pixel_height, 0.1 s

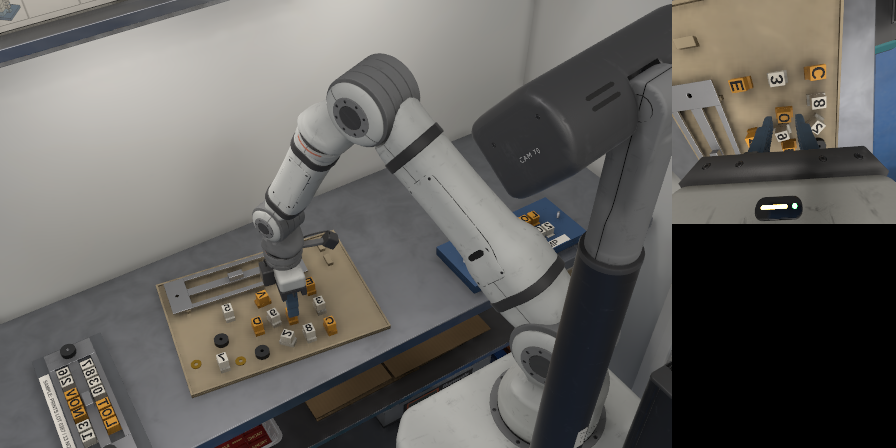R -132 1105 967, 0 100 0, 32 0 -95, 32. Base. Camera 1159, -3 68 73, 100 4 0

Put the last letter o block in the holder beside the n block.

R289303051 B500500500
